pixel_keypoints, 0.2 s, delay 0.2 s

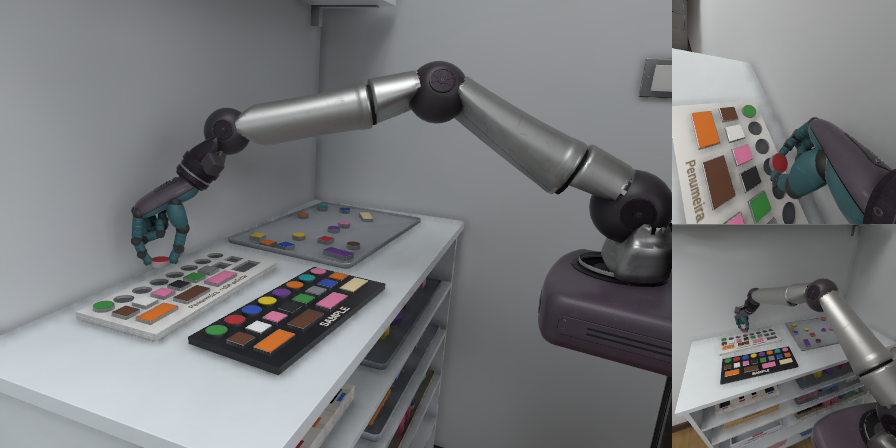R -293 54 883, -5 96 26, -97 2 -26, 15, tips 15 25 124, 16 65 125, 7 45 63, -10 42 56, -22 42 51. Base. Camera 362, 5 -96 -27

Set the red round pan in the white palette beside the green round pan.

R285471428297582430283584432t501510498i501489497m500500500r500500500l501499500 B500500500
